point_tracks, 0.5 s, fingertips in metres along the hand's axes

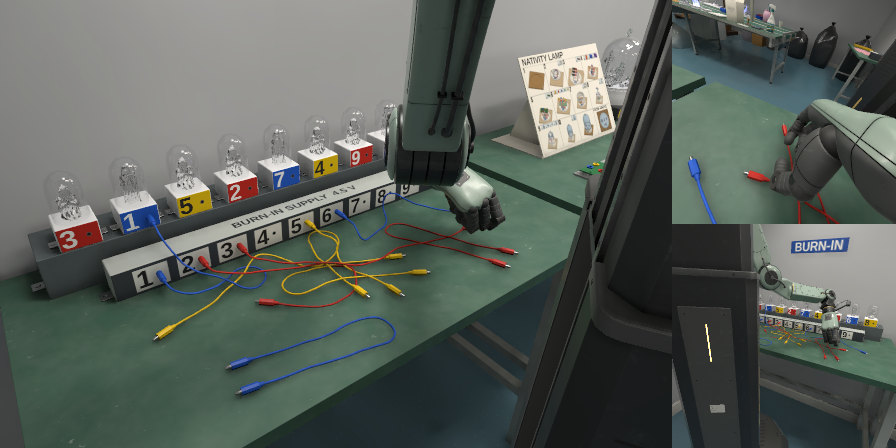R 295 -2 1014, 27 69 67, 61 41 -68, 13, tips 22 33 129, 23 80 130, 8 52 90, -13 49 80. Base. Camera 554, 0 -86 -51
0: (469.1, 179.7, 0.933)
1: (467.6, 218.8, 1.025)
2: (480.3, 225.3, 1.003)
3 thumb: (0.022, 0.033, 0.129)
4 index: (0.023, 0.080, 0.130)
5 middle: (0.008, 0.052, 0.090)
6 ring: (-0.013, 0.049, 0.080)
base: (0.000, 0.000, 0.000)

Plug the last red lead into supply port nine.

0: (472.6, 188.8, 0.895)
1: (479.8, 232.2, 0.975)
2: (488.3, 241.4, 0.945)
4 index: (0.023, 0.081, 0.130)
